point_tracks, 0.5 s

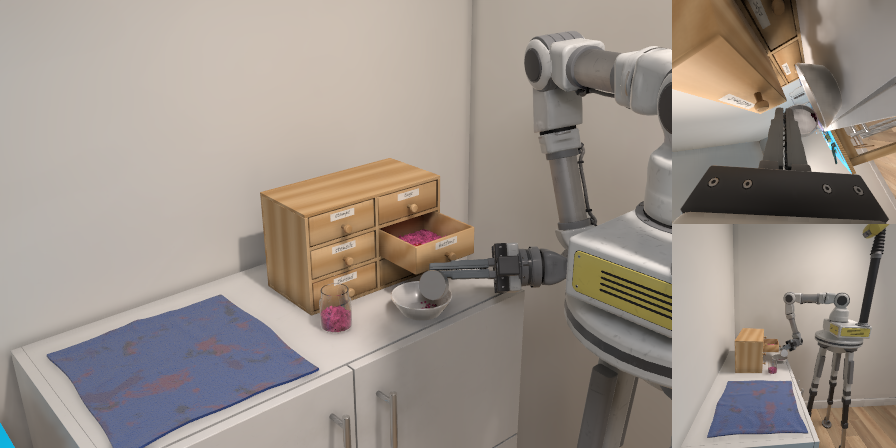R 171 80 1321, -100 4 5, 3 98 -17, 2. Camera 662, -5 -92 -38
0: (506.5, 267.0, 1.315)
1: (435.1, 263.4, 1.323)
2: (435.8, 276.1, 1.319)

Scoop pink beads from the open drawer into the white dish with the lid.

0: (502.8, 214.8, 1.261)
1: (430.1, 227.9, 1.291)
2: (433.4, 239.4, 1.292)
